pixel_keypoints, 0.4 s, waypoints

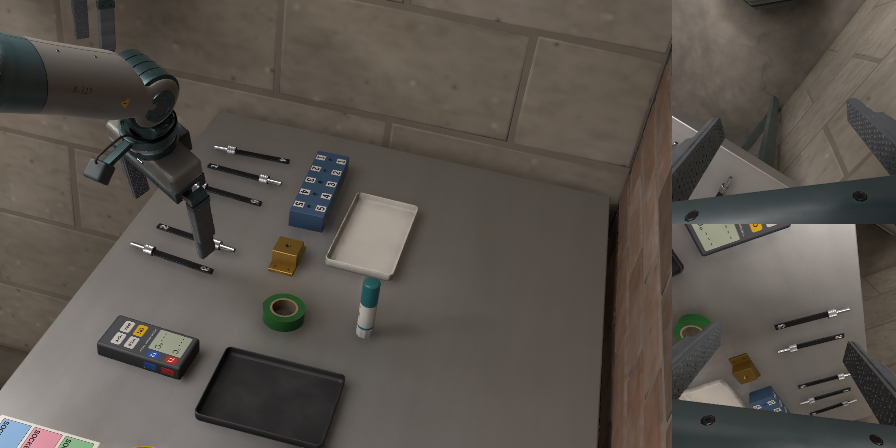R -222 -10 1262, 0 55 84, -71 -59 38, 128. L -419 -306 1617, -10 80 59, -50 -55 67, 128. Camera 919, 9 -80 -59

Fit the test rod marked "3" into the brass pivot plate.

R316449527381526549281489516 L255142499246210499273265499
